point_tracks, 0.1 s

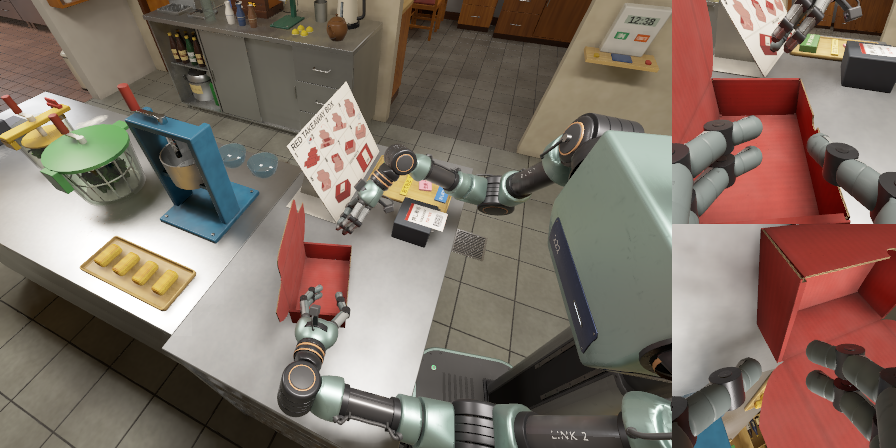R 18 1 884, -64 73 25, 10 40 -91, 30, tips 0 -24 145, 12 23 146, -12 23 146. L -19 171 751, 20 -51 84, 98 15 -14, 30, tips 0 25 146, 12 -23 146, -12 -23 147. Base. Camera 796, -1 -65 -76
0: (369.9, 191.2, 0.854)
1: (340.6, 220.0, 0.907)
2: (342.6, 227.2, 0.861)
3: (0.000, -0.024, 0.145)
4: (0.012, 0.023, 0.146)
5: (-0.012, 0.023, 0.146)
10: (314.2, 335.1, 0.650)
11: (337.3, 296.6, 0.747)
12: (316.8, 292.7, 0.754)
13: (0.000, 0.025, 0.146)
14: (0.012, -0.023, 0.146)
15: (-0.012, -0.023, 0.147)
base: (0.000, 0.000, 0.000)

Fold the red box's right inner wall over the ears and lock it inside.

0: (369.9, 191.3, 0.854)
1: (340.5, 220.0, 0.907)
2: (342.6, 227.2, 0.862)
10: (313.8, 335.5, 0.645)
11: (337.2, 296.6, 0.742)
12: (316.6, 292.6, 0.749)
13: (0.000, 0.025, 0.145)
